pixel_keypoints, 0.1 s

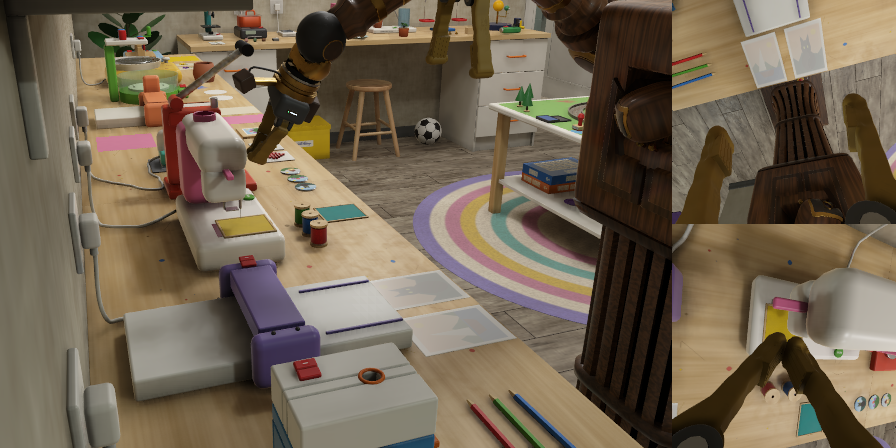R -122 -111 1058, -48 73 48, -20 -62 76, 0. L 157 -209 866, -1 93 38, -34 -35 87, 100. Camera 497, 1 -93 -38

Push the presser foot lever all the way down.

R432300485398399488398388488 L628123500
